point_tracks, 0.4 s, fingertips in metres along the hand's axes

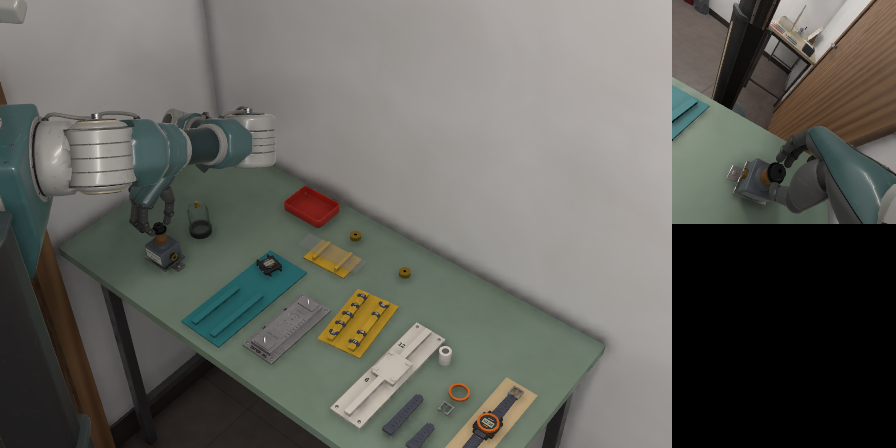R -384 0 1987, 2 74 68, -75 46 -48, 28, tips 15 25 124, 24 68 125, 6 69 125, -10 41 66, -21 39 59. Base. Camera 2241, -2 -73 -68
0: (148.1, 180.4, 1.906)
1: (166.1, 218.0, 1.999)
2: (147.3, 228.4, 1.975)
3 thumb: (0.015, 0.025, 0.124)
4 index: (0.024, 0.068, 0.125)
5 middle: (0.006, 0.069, 0.125)
6 ring: (-0.010, 0.041, 0.066)
7 little: (-0.021, 0.039, 0.059)
base: (0.000, 0.000, 0.000)

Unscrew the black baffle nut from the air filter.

0: (149.7, 180.8, 1.905)
1: (168.6, 224.3, 1.984)
2: (146.7, 222.7, 1.989)
3 thumb: (0.016, 0.026, 0.124)
6 ring: (-0.010, 0.040, 0.066)
7 little: (-0.021, 0.039, 0.058)
